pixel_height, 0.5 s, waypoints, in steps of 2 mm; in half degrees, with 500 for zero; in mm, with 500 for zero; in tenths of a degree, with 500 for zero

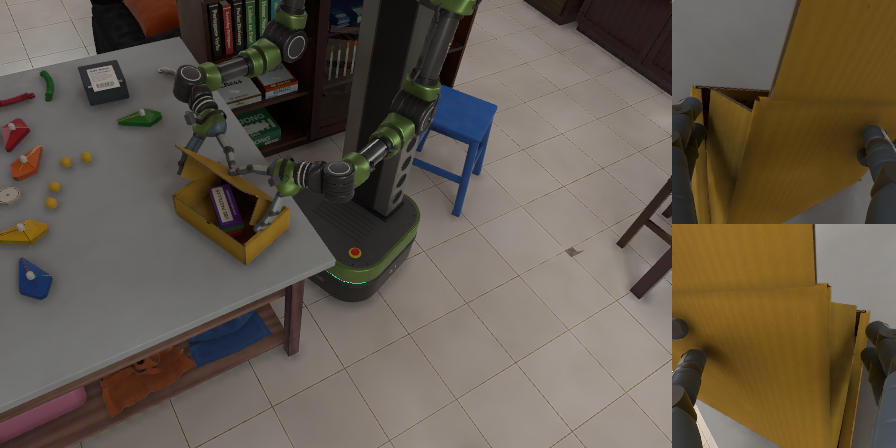R -233 989 961, 2 60 -80, -90 36 25, 126, tips 0 -75 145, 12 73 147, -12 73 147. L -124 981 862, -79 60 -15, -51 -49 71, 126, tips 0 75 145, 12 -74 147, -12 -73 147. Base. Camera 1886, 7 77 63, 100 -9 0

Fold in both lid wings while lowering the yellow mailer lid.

R198177435502511509499t500500500i500500500m500500500 L244217435491489495500t500495502i500500500m500500500 B500500499
